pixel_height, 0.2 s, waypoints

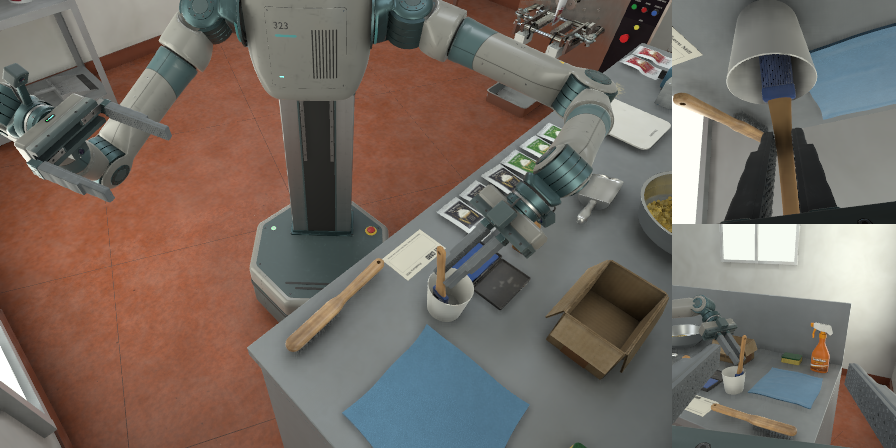R -309 469 544, 91 7 -41, -42 9 -90, 128. L 194 684 480, -69 62 -37, 48 2 -87, 17. Camera 815, 0 75 66, 100 0 0

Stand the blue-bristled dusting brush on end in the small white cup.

R134159346500500500500 L442281111500500500483
